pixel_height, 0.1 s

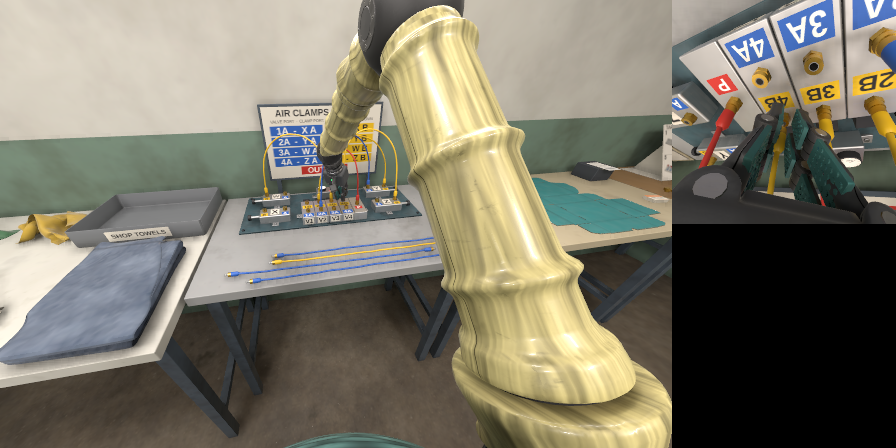R 22 423 839, 18 89 42, -91 -1 42, 13. Base. Head -18 34. Camera 510, 0 57 82, 100 0 0

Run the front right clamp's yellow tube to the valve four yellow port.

R340193084500500500494 B500500500
